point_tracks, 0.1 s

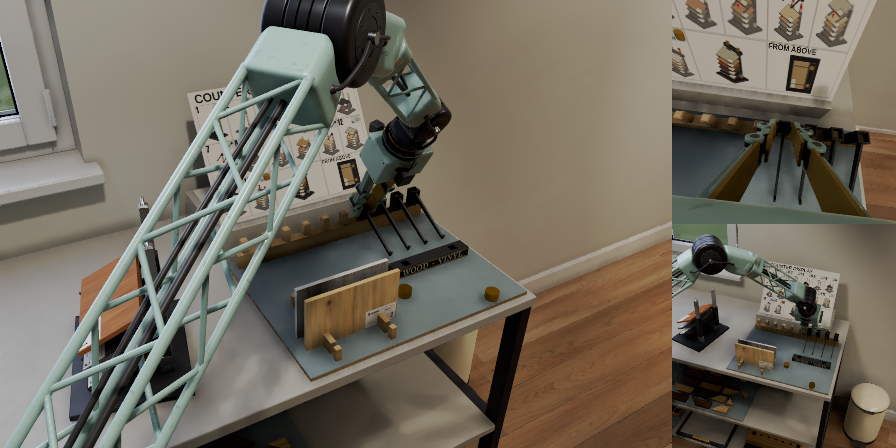R 68 -47 1448, -28 49 83, 87 -24 43, 31. Base. Camera 809, 2 -85 -53
0: (381.6, 174.4, 1.349)
1: (354.9, 205.3, 1.437)
2: (373.2, 200.3, 1.459)
base: (0.000, 0.000, 0.000)

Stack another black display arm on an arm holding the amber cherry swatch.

0: (380.4, 176.1, 1.353)
1: (354.0, 206.6, 1.442)
2: (372.3, 201.6, 1.464)
